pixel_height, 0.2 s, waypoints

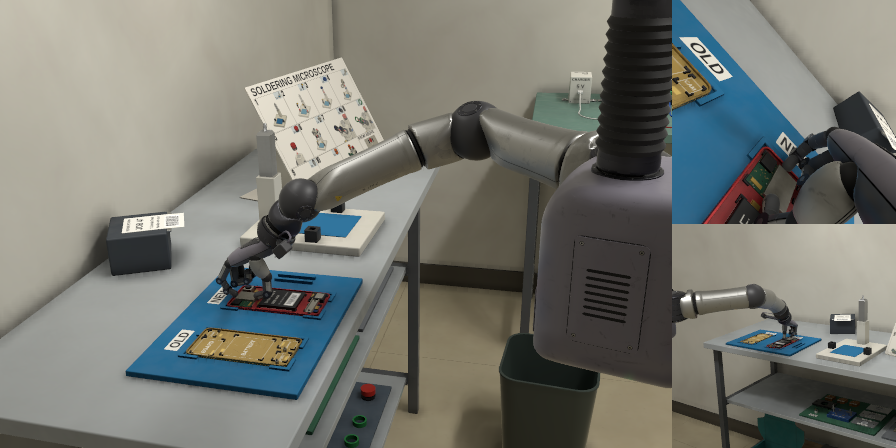R -172 573 1109, -3 100 -6, -96 -1 28, 18, tips 14 18 91, 14 59 92, 5 38 54, -8 35 49. Camera 586, -1 37 93, 100 4 0

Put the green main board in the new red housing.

R245298013500500500499m500500500r500500499
